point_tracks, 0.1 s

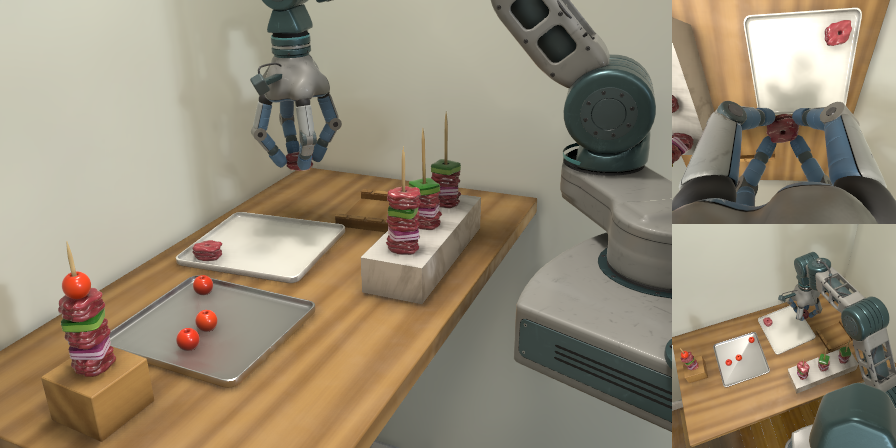R -60 -112 1171, 4 91 41, -32 -37 87, 37, tips 0 -30 157, 29 0 158, 0 26 157, -29 0 158. Base. Camera 507, -5 -91 -40
0: (292.4, 78.4, 1.122)
1: (302.5, 158.0, 1.146)
2: (292.7, 147.8, 1.195)
3: (0.000, -0.030, 0.157)
4: (0.029, 0.000, 0.158)
5: (0.000, 0.026, 0.157)
6: (-0.029, 0.000, 0.158)
base: (0.000, 0.000, 0.000)

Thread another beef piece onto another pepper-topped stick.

0: (314.9, 59.5, 1.094)
1: (324.0, 140.1, 1.124)
2: (315.9, 133.2, 1.160)
3: (0.000, -0.026, 0.156)
4: (0.022, 0.000, 0.155)
5: (0.000, 0.021, 0.155)
6: (-0.022, 0.000, 0.156)
base: (0.000, 0.000, -0.001)
